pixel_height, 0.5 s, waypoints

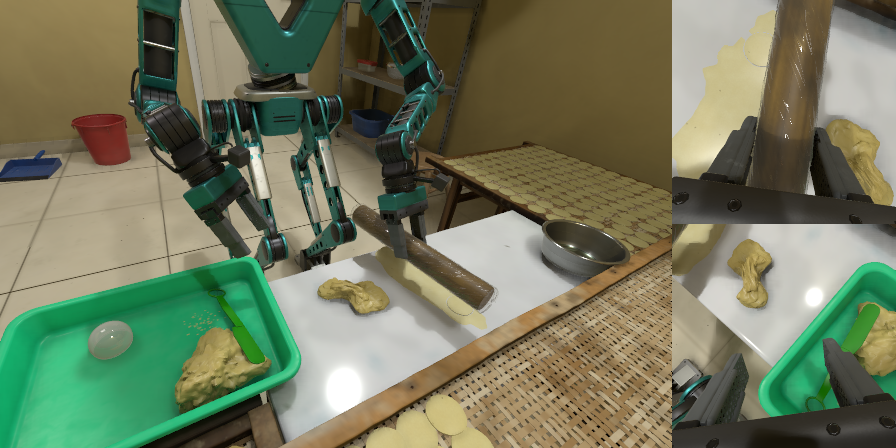R -130 333 447, 52 85 -11, -21 0 -98, 74. L 184 391 514, 26 89 -37, -79 -2 -61, 52. Camera 485, 4 55 83, 100 -7 0

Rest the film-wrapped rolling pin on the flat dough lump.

R250235152 L367263092495501506490
